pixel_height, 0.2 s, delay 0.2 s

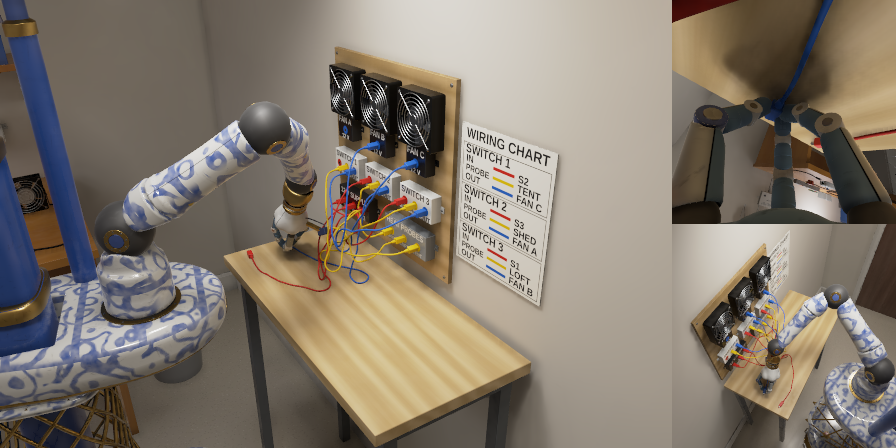R -168 748 1420, -25 89 38, -79 3 -61, 5, tips 0 -22 146, 3 1 145, -6 2 147. Base. Camera 771, -2 44 90, 100 4 0

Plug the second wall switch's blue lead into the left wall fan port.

R276231062500530500517t500523489i473486476m531483472 B500500500
